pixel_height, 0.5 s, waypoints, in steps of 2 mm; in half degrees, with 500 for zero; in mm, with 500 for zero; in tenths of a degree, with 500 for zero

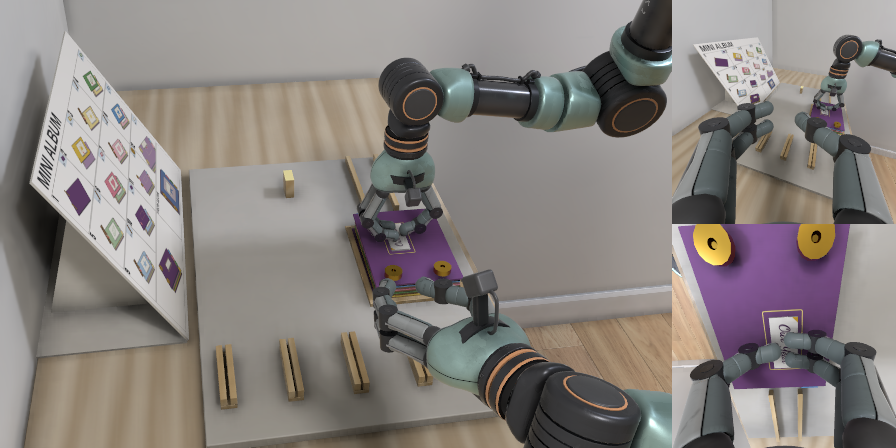R 112 706 945, 0 100 0, -99 0 -17, 3, tips 0 -11 128, 12 8 130, -12 8 129. L 87 509 587, -45 20 87, 89 0 46, 23, tips 0 21 145, 12 -20 146, -12 -19 146. Base. Camera 1554, 2 59 81, 100 -3 0

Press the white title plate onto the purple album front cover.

R395246414500500500503t500500502i500502501m500504502 L410294523500500500501t500500500i500500500m500500500 B500500500
